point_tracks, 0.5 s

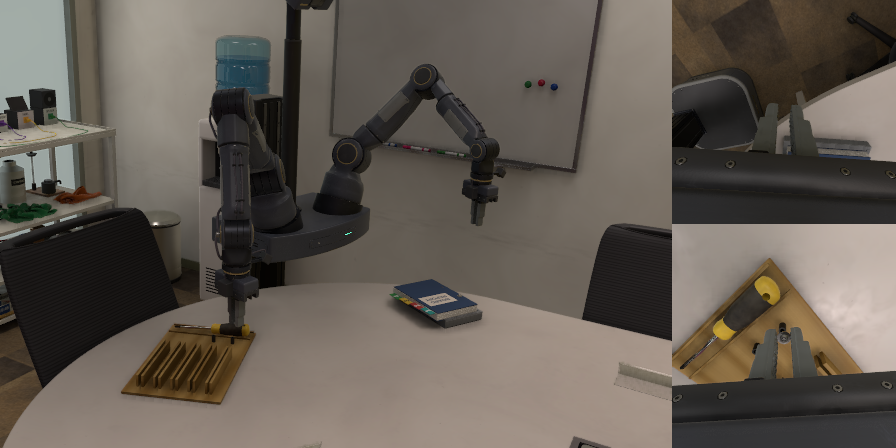R -244 235 1748, -5 95 32, 73 25 -63, 13. L 433 -9 2197, -5 95 30, 52 28 -80, 12. Base. Camera 836, 5 -95 -30
0: (235.6, 273.6, 1.709)
1: (231.1, 316.6, 1.758)
2: (239.8, 321.1, 1.737)
10: (479.9, 182.1, 2.161)
11: (479.2, 221.4, 2.184)
12: (472.2, 218.5, 2.210)
base: (0.000, 0.000, 0.000)

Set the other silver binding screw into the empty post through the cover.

0: (283.5, 255.0, 1.728)
1: (278.5, 291.9, 1.799)
2: (288.2, 295.8, 1.788)
10: (480.0, 182.2, 2.161)
11: (479.3, 221.4, 2.184)
12: (472.2, 218.6, 2.210)
